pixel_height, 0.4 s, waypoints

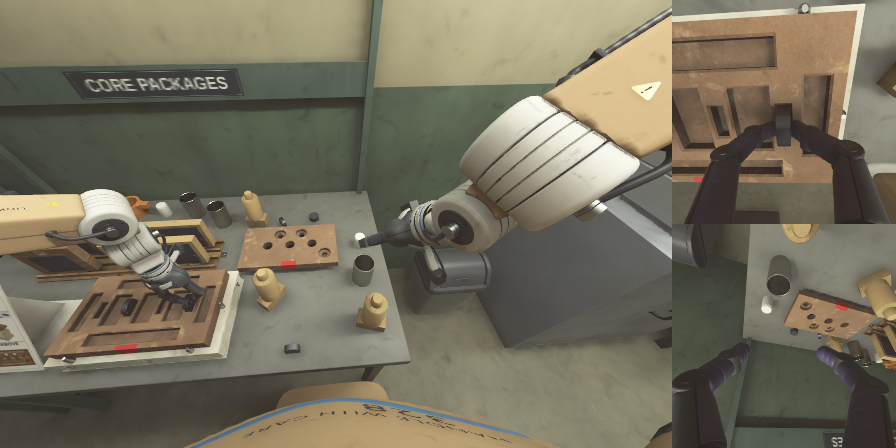R 102 355 292, -19 82 54, -94 0 -34, 70, tips 0 -44 146, 0 43 146. L -389 570 252, -4 100 -2, 100 4 7, 7, tips 0 12 145, 0 -12 146. Base. Camera 687, 0 74 68, 100 0 0

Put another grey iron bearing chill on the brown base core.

R385235332500500500501t500499500i500500500 L189300112500500500493t500474485i500539474 B500500500
